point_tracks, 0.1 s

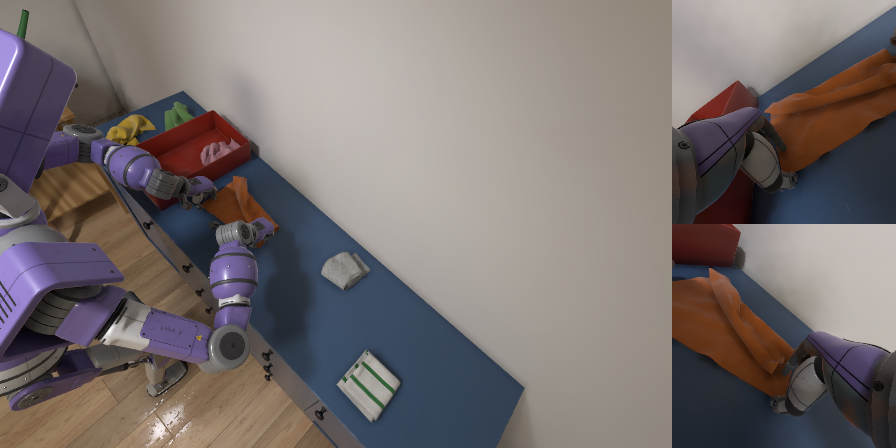R -253 52 1099, -14 51 85, 56 -66 49, 21, tips 15 21 124, 15 72 126, 6 44 74, -10 40 66. L -445 -74 1142, -14 51 85, -56 66 -49, 21, tips 15 -21 124, 15 -72 125, 6 -43 75, -10 -40 66. Base. Camera 1000, 16 -53 -83
0: (256.7, 219.9, 0.997)
1: (254.6, 242.9, 1.089)
2: (263.1, 234.3, 1.109)
3: (0.015, 0.021, 0.124)
4: (0.015, 0.072, 0.126)
5: (0.006, 0.044, 0.074)
6: (-0.010, 0.040, 0.066)
10: (199.3, 180.1, 1.040)
11: (201.9, 205.3, 1.132)
12: (210.9, 197.8, 1.152)
13: (0.015, -0.021, 0.124)
14: (0.015, -0.072, 0.125)
15: (0.006, -0.043, 0.075)
16: (-0.010, -0.040, 0.066)
base: (0.000, 0.000, 0.000)

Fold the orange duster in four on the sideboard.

0: (256.8, 220.3, 0.999)
1: (254.7, 243.2, 1.091)
2: (262.9, 234.9, 1.111)
3: (0.015, 0.023, 0.125)
4: (0.015, 0.070, 0.126)
10: (199.4, 180.2, 1.041)
11: (202.0, 205.4, 1.133)
12: (210.9, 197.9, 1.153)
13: (0.015, -0.022, 0.125)
15: (0.006, -0.044, 0.074)
